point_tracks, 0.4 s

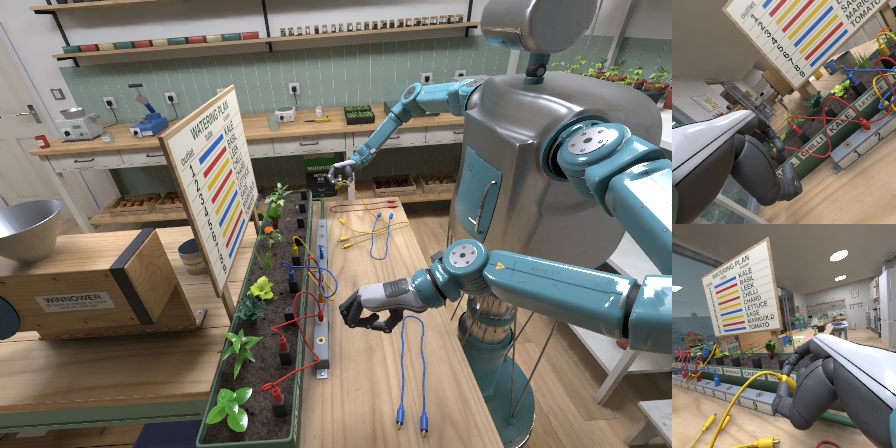R 11 -135 1189, -6 90 -44, -96 -17 -22, 0, tips 16 36 104, 20 58 107, 6 45 63. L 49 192 584, -30 81 51, 95 23 19, 12, tips 17 -28 106, 18 -66 108, 7 -43 74. Base. Camera 652, -7 -84 -54
0: (339.8, 160.4, 1.242)
1: (340.6, 187.1, 1.191)
2: (335.5, 186.0, 1.186)
3: (0.016, 0.036, 0.104)
4: (0.020, 0.058, 0.107)
5: (0.006, 0.045, 0.063)
10: (386.8, 281.0, 0.524)
11: (370.1, 329.7, 0.587)
12: (353.9, 326.7, 0.582)
13: (0.017, -0.028, 0.106)
14: (0.018, -0.066, 0.108)
15: (0.007, -0.043, 0.074)
base: (0.000, 0.000, 0.000)

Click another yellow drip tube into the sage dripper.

0: (327.6, 159.3, 1.256)
1: (321.2, 177.8, 1.173)
2: (316.0, 177.1, 1.177)
3: (0.021, 0.053, 0.095)
4: (0.023, 0.040, 0.094)
5: (0.006, 0.046, 0.062)
10: (386.9, 281.1, 0.524)
11: (370.1, 329.8, 0.588)
12: (354.0, 326.8, 0.582)
13: (0.017, -0.029, 0.106)
14: (0.018, -0.065, 0.108)
